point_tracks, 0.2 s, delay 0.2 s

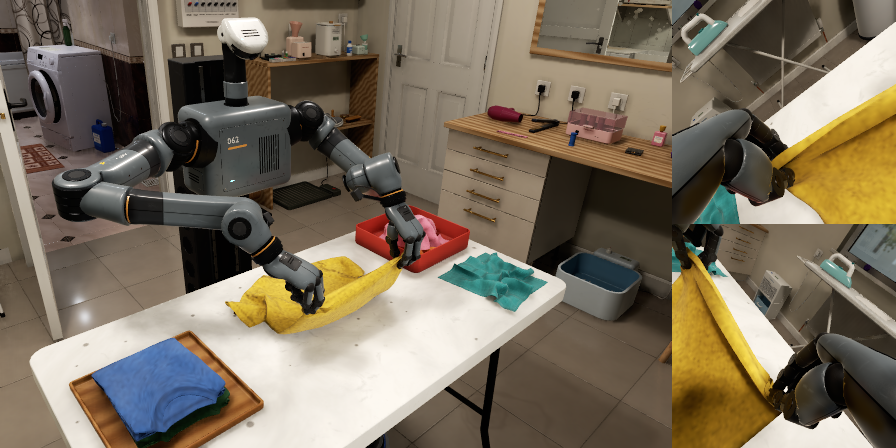R -61 166 1049, 7 85 52, 95 11 -30, 0, tips 18 44 121, 24 58 124, 6 53 123, -14 43 56. L 152 87 1230, -10 87 49, -68 -42 60, 0, tips 18 -44 121, 25 -59 124, 6 -54 123, -14 -43 56. Base. Camera 735, 4 -90 -43
0: (299.5, 256.1, 0.986)
1: (300.9, 302.7, 1.052)
2: (309.9, 304.3, 1.046)
3: (0.018, 0.044, 0.121)
4: (0.024, 0.058, 0.124)
5: (0.006, 0.053, 0.123)
6: (-0.014, 0.043, 0.056)
10: (406.0, 215.8, 1.172)
11: (394.5, 257.1, 1.236)
12: (400.7, 260.9, 1.224)
13: (0.018, -0.044, 0.121)
14: (0.025, -0.059, 0.124)
15: (0.006, -0.054, 0.123)
16: (-0.014, -0.043, 0.056)
base: (0.000, 0.000, 0.000)

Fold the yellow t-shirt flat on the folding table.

0: (302.2, 260.0, 0.984)
1: (302.7, 306.2, 1.051)
2: (311.7, 307.8, 1.045)
3: (0.019, 0.055, 0.116)
4: (0.023, 0.048, 0.120)
5: (0.006, 0.047, 0.120)
6: (-0.013, 0.043, 0.056)
10: (407.8, 219.0, 1.170)
11: (395.9, 259.9, 1.235)
12: (402.1, 263.8, 1.223)
13: (0.019, -0.056, 0.116)
14: (0.024, -0.048, 0.121)
15: (0.006, -0.049, 0.120)
16: (-0.013, -0.043, 0.056)
